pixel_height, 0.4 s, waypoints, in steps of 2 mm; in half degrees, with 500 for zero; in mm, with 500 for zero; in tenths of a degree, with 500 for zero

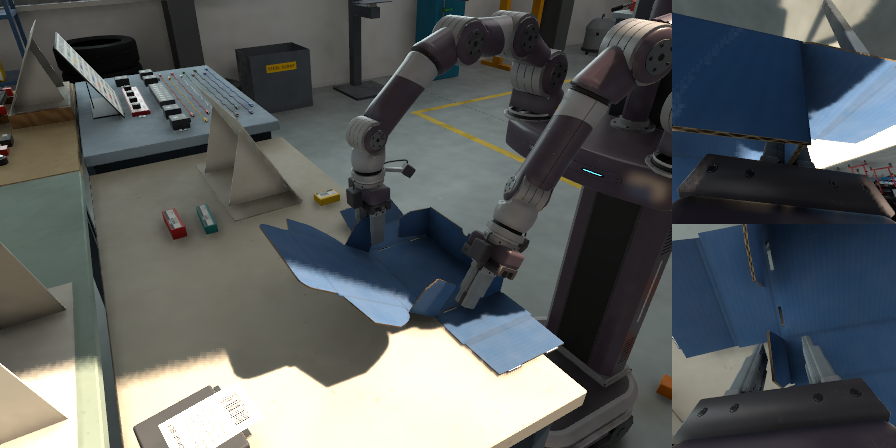R 57 544 868, 4 100 2, 46 0 -89, 50. L 226 580 676, -45 85 -27, 47 -4 -88, 7. Base. Camera 1404, -2 52 86, 100 3 0

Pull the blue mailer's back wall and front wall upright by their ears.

R370230430 L466299412501500500499 B500500500
